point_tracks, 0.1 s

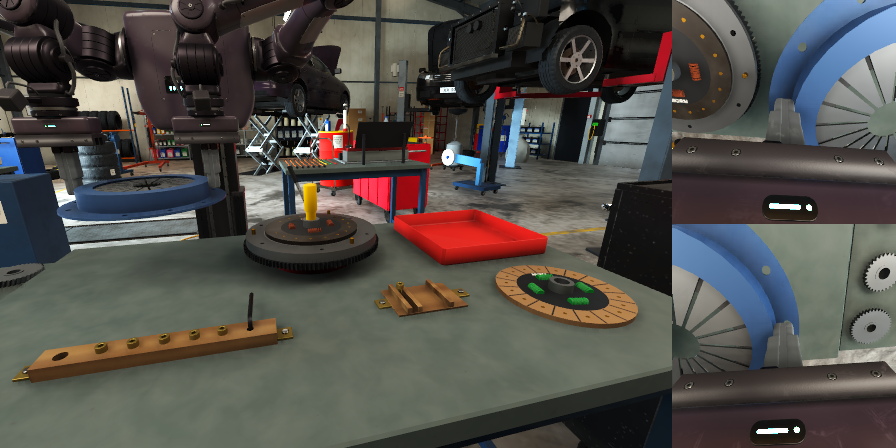R -472 -66 586, 1 95 31, -98 8 -20, 0. L -239 -84 635, 1 95 30, -97 8 -22, 0. Base. Camera 1135, -1 -96 -29
0: (55.8, 116.6, 0.549)
1: (80.5, 186.1, 0.588)
2: (67.9, 186.7, 0.583)
10: (205.3, 116.0, 0.599)
11: (207.7, 180.6, 0.633)
12: (218.5, 180.1, 0.637)
base: (0.000, 0.000, 0.000)

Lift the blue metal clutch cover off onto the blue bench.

0: (63.1, 128.2, 0.556)
1: (90.5, 195.7, 0.595)
2: (78.2, 196.9, 0.591)
10: (201.8, 126.6, 0.603)
11: (200.9, 190.2, 0.634)
12: (211.7, 190.1, 0.639)
